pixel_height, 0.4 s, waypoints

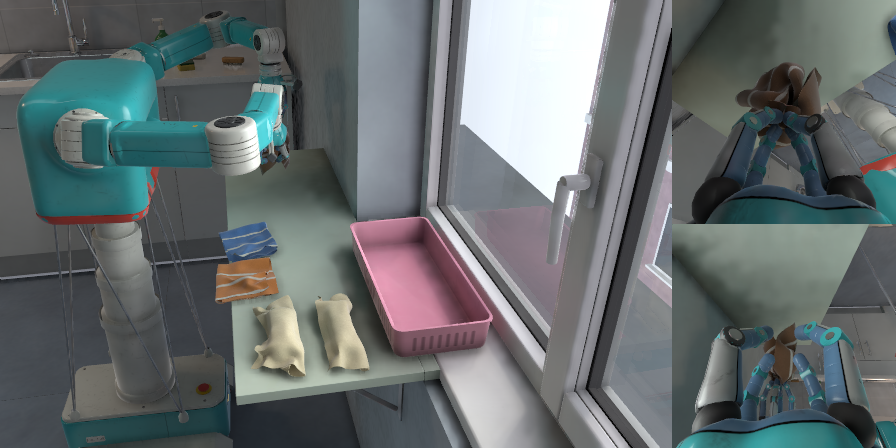R -172 577 1484, -6 83 56, -78 -38 49, 36, tips 0 -25 123, 25 0 123, 0 25 123, -25 0 123. L -183 550 1685, 0 100 -1, 28 -1 -96, 5, tips 0 7 124, 11 0 124, 0 -12 123, -11 0 125. Base. Camera 768, 0 47 88, 100 1 0

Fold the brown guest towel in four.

R270152190502500499499t500500500i500500500m500500500r500500500 L272118218500493500495t500476483i466500474m500532476r534500473 B500500500
